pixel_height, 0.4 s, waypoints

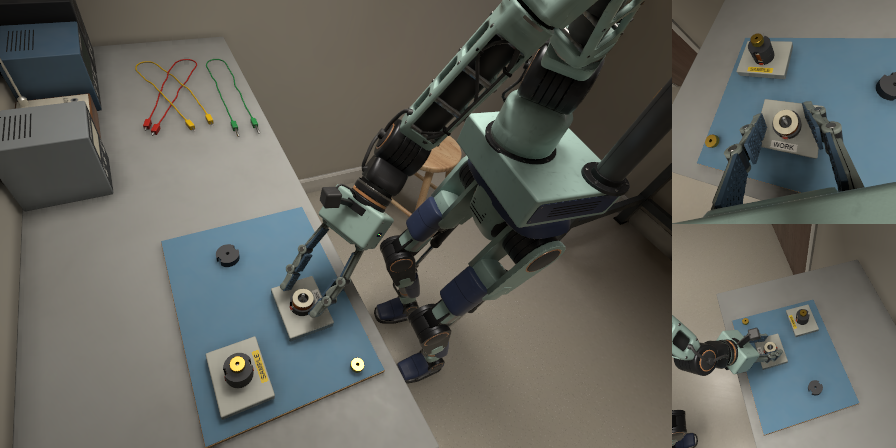R 20 577 332, -46 74 -50, -74 0 68, 56. Camera 645, 9 76 64, 99 -12 0

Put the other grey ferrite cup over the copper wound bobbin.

R292273095500496500500
